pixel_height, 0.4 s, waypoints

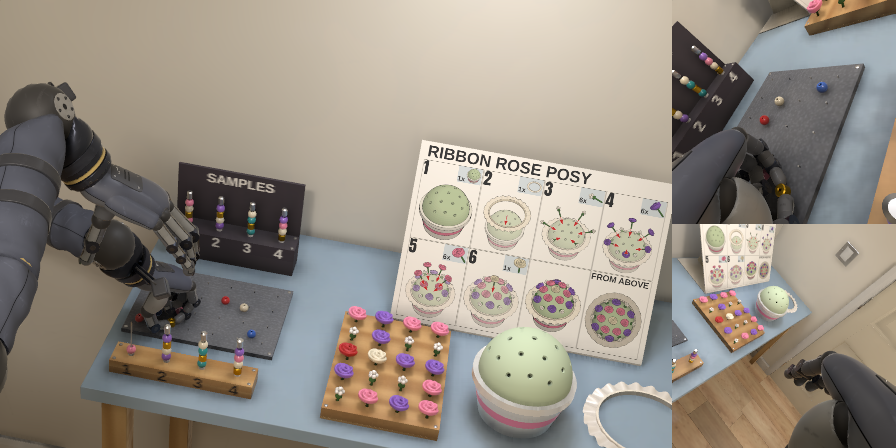R -150 800 1088, 0 100 0, 98 0 17, 96, tips 15 -12 123, 21 106 124, 4 106 125, -13 107 122, -28 104 102. L -137 1158 1392, 0 100 0, -73 0 -69, 1, tips 17 -35 107, 18 -58 108, 6 -43 74, -10 -40 67, -21 -39 60. Camera 1162, 6 56 83, 99 -11 0

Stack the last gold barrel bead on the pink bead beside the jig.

R136255362 L167313034500503500499t500499498i500502499m500500495r500500495l500500497
